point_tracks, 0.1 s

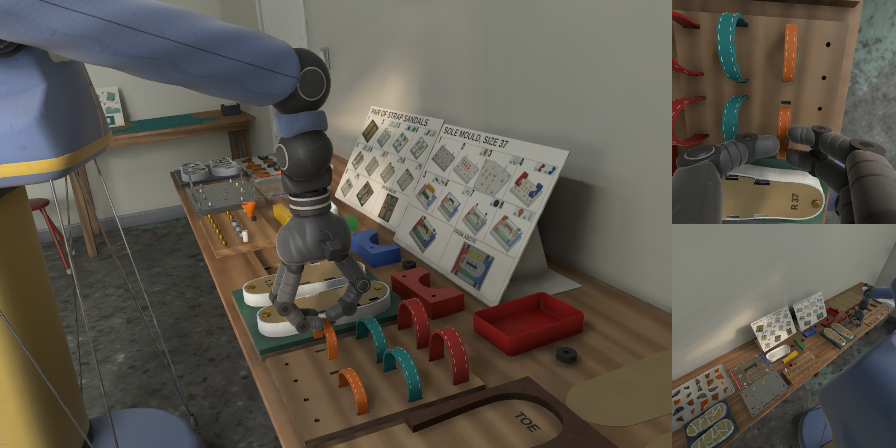R -20 149 883, 9 94 32, -94 19 -29, 8, tips 0 -17 159, 15 13 161, -15 13 160. Base. Camera 474, -9 -94 -32
0: (314.2, 247.6, 0.845)
1: (330.7, 318.6, 0.887)
2: (313.7, 322.9, 0.879)
3: (0.000, -0.017, 0.159)
4: (0.015, 0.013, 0.161)
5: (-0.015, 0.013, 0.160)
base: (0.000, 0.000, 0.000)

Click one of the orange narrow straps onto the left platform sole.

0: (315.2, 222.5, 0.868)
1: (328.7, 293.5, 0.908)
2: (316.7, 296.3, 0.902)
3: (0.000, -0.007, 0.154)
4: (0.015, 0.006, 0.157)
5: (-0.015, 0.005, 0.156)
base: (0.000, 0.000, 0.001)
